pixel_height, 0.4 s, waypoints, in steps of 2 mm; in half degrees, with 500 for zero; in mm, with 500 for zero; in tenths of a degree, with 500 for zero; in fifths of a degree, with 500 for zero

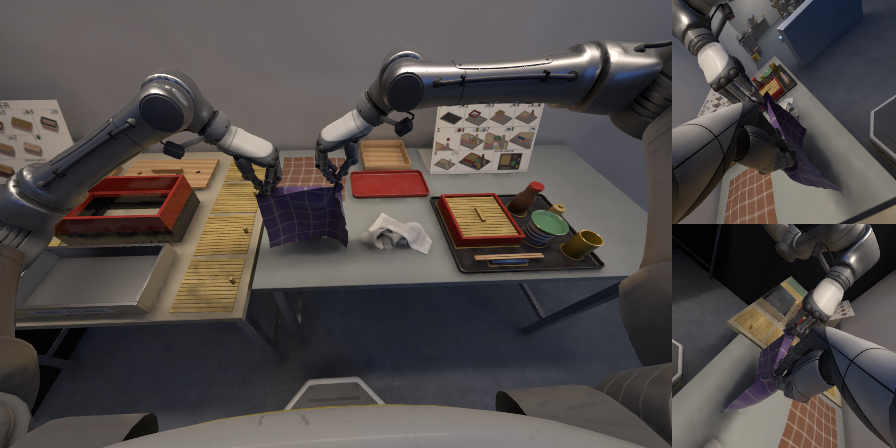R 4 347 434, 0 100 6, -100 0 -5, 0, tips 18 48 132, 24 63 135, 6 62 135, -11 56 131. L -164 370 415, -1 100 6, -100 -1 -6, 0, tips 17 -44 135, 24 -53 135, 6 -52 136, -11 -51 132. Base. Head -3 50. Camera 1451, 0 77 64, 100 0 0

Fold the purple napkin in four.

R338189552499501500501t502519491i498484494m500491496r500501500 L263203541499500499500t502476490i498512496m500507496r500499500 B500501500 E500500
